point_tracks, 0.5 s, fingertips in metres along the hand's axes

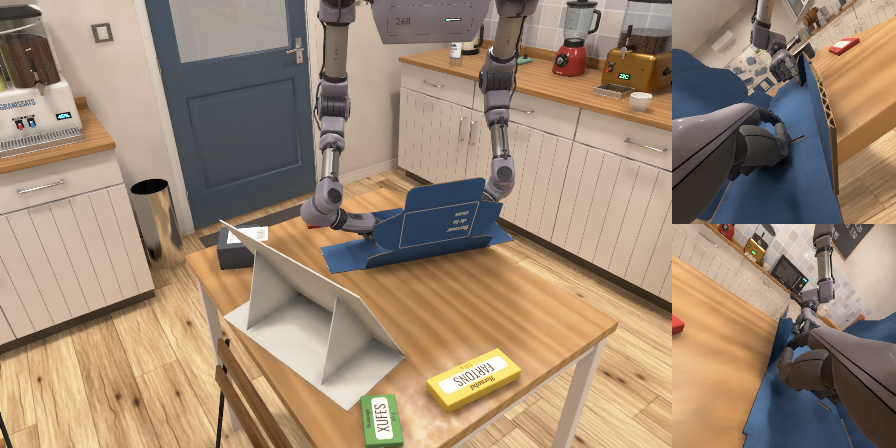R 107 55 1475, 37 75 55, 90 -44 1, 0, tips 32 78 95, 27 111 121, 5 41 64, -11 38 59, -27 36 55. L 361 47 1505, -25 90 36, 83 1 55, 0, tips 33 -78 95, 27 -111 121, 5 -40 64, -11 -38 59, -27 -36 55. Base. Camera 810, -4 -86 -51
0: (356.4, 210.7, 1.410)
1: (367.1, 242.4, 1.475)
2: (373.0, 239.5, 1.475)
3 thumb: (0.032, 0.078, 0.095)
4 index: (0.027, 0.111, 0.121)
5 middle: (0.005, 0.041, 0.064)
6 ring: (-0.011, 0.038, 0.059)
7 little: (-0.027, 0.036, 0.055)
10: (464.7, 202.6, 1.462)
11: (453.6, 238.0, 1.510)
12: (449.1, 238.0, 1.499)
13 thumb: (0.033, -0.078, 0.095)
14 index: (0.027, -0.111, 0.121)
15 middle: (0.005, -0.040, 0.064)
16 ring: (-0.011, -0.038, 0.059)
17 little: (-0.027, -0.036, 0.055)
base: (0.000, 0.000, 0.000)

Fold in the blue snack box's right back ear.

0: (337.6, 215.6, 1.372)
1: (349.3, 247.9, 1.437)
2: (355.4, 244.9, 1.437)
3 thumb: (0.033, 0.078, 0.095)
4 index: (0.027, 0.110, 0.121)
6 ring: (-0.011, 0.038, 0.058)
10: (463.6, 204.7, 1.466)
11: (454.1, 239.8, 1.516)
12: (449.5, 240.2, 1.506)
14 index: (0.024, -0.084, 0.126)
17 little: (-0.027, -0.036, 0.054)
